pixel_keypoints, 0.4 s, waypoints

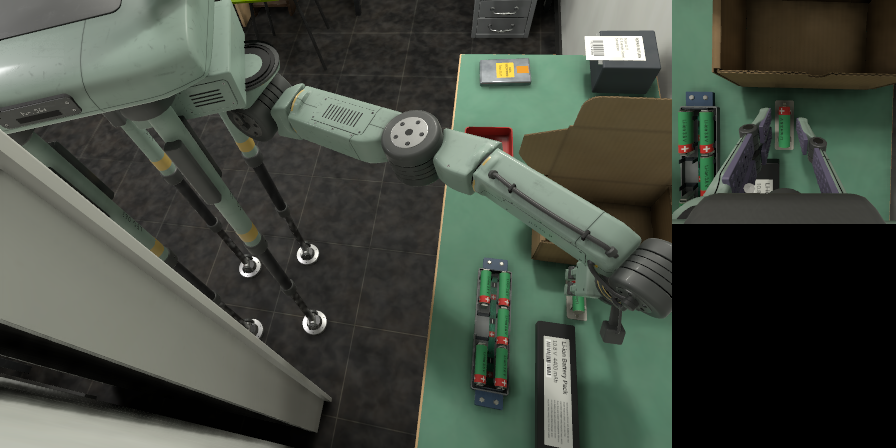R 420 101 737, 23 16 96, 96 10 -25, 32. Base. Camera 813, -17 -48 -86

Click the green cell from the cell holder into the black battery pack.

R767595542725594535758600536 B500500500
